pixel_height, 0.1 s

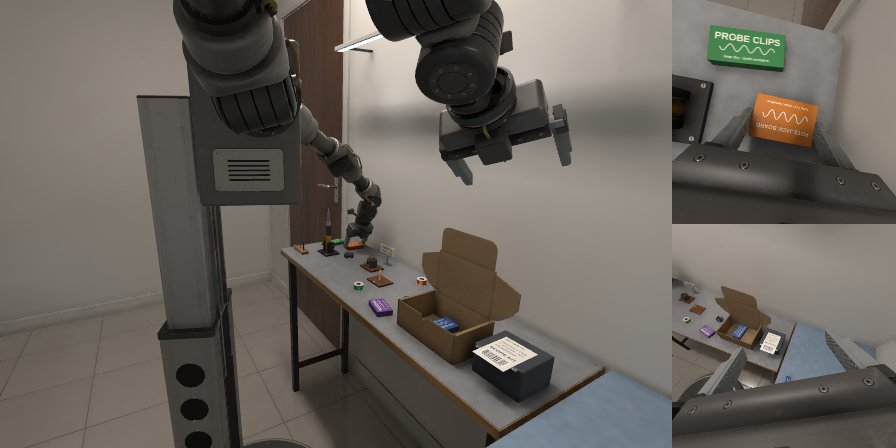R 239 48 483, 59 57 57, 79 -29 -53, 110. L 90 521 1568, -21 88 42, 89 0 45, 82. Base. Camera 543, 0 26 97, 100 -1 0

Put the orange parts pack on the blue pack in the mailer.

R511165495500500500500 L353238047500500500490 B500500500
